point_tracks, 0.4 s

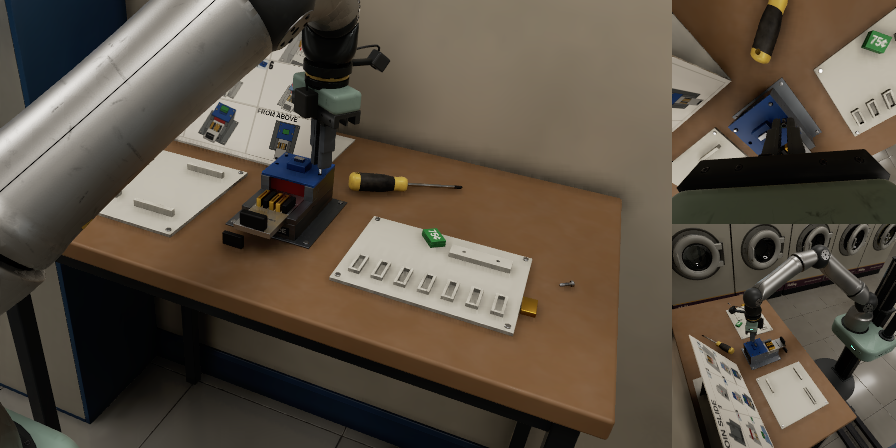R -22 -101 962, -8 85 52, 58 46 -67, 8. Camera 513, 7 -85 -52
0: (325.7, 81.3, 0.899)
1: (315.4, 153.6, 0.971)
2: (325.6, 160.8, 0.953)

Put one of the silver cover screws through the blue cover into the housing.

0: (325.6, 83.3, 0.901)
1: (316.7, 156.3, 0.970)
2: (324.1, 161.5, 0.957)
